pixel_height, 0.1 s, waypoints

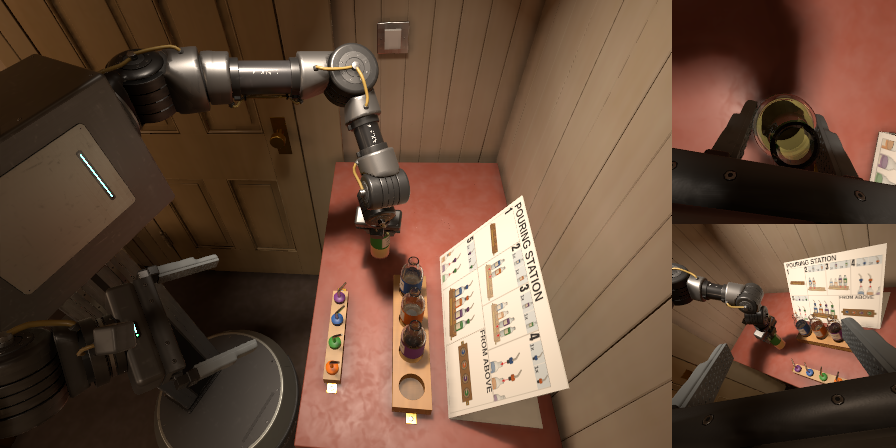R -173 429 231, 73 40 55, 46 31 -83, 110. L 50 844 658, 7 93 37, 98 0 -20, 53. Base. Camera 944, -6 77 63, 100 8 0

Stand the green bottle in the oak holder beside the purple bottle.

R225304515 L379229101499499500488 B500500500
